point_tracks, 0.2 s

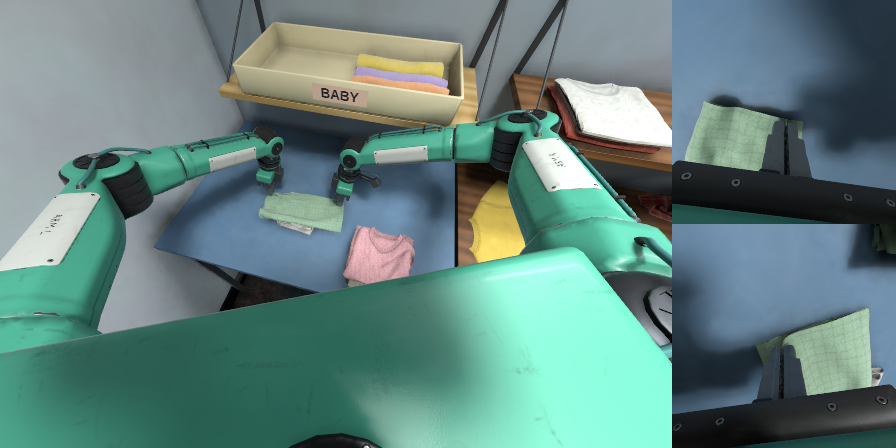R 14 -79 802, -18 58 80, -17 78 -60, 2. L -241 -119 823, -20 59 78, 16 -77 62, 2. Base. Camera 686, 0 -50 -87
0: (346.4, 176.0, 0.706)
1: (339.5, 198.8, 0.808)
2: (338.5, 203.2, 0.795)
10: (268.1, 164.6, 0.729)
11: (270.3, 188.5, 0.830)
12: (268.3, 192.6, 0.816)
base: (0.000, 0.000, 0.000)

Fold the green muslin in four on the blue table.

0: (346.3, 176.5, 0.716)
1: (339.8, 199.3, 0.818)
2: (338.7, 203.8, 0.804)
10: (269.1, 165.1, 0.741)
11: (271.2, 189.3, 0.840)
12: (269.1, 193.3, 0.825)
